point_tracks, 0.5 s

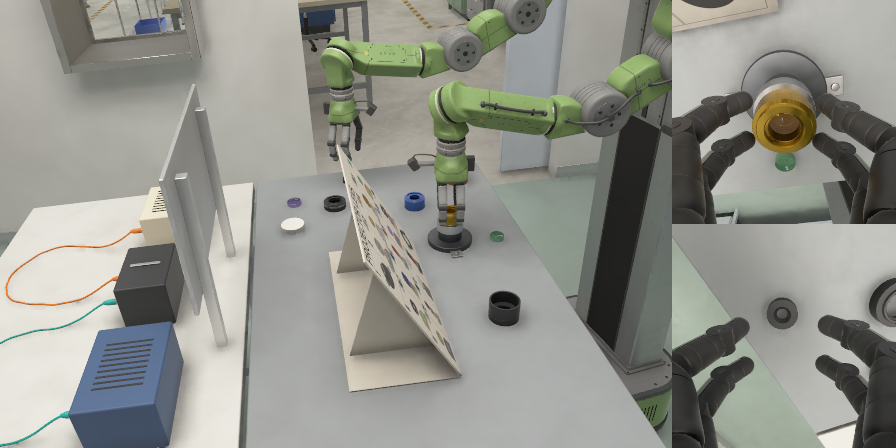R 29 -195 1608, 9 85 52, -37 51 -78, 53, tips 18 -34 147, 18 35 147, -18 35 147, -18 -35 146. L 253 -27 1331, 9 85 53, 10 -53 84, 49, tips 18 33 147, 18 -32 147, -18 -32 146, -18 33 146. Base. Camera 1625, -8 -85 -53
0: (342.4, 107.5, 1.545)
1: (350.6, 144.4, 1.636)
2: (341.1, 155.8, 1.580)
3: (0.018, -0.034, 0.147)
4: (0.018, 0.035, 0.147)
5: (-0.018, 0.035, 0.147)
6: (-0.018, -0.035, 0.146)
10: (449.9, 162.4, 1.268)
11: (448.2, 203.1, 1.360)
12: (450.0, 219.3, 1.302)
13: (0.018, 0.033, 0.147)
14: (0.018, -0.032, 0.147)
15: (-0.018, -0.032, 0.146)
16: (-0.018, 0.033, 0.146)
base: (0.000, 0.000, 0.000)

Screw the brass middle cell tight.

0: (342.3, 107.5, 1.545)
1: (350.5, 144.5, 1.636)
2: (341.0, 155.8, 1.580)
4: (0.018, 0.034, 0.147)
5: (-0.018, 0.035, 0.146)
10: (450.0, 161.4, 1.268)
11: (434.9, 207.0, 1.348)
12: (464.2, 213.6, 1.314)
15: (-0.018, -0.033, 0.146)
16: (-0.018, 0.033, 0.147)
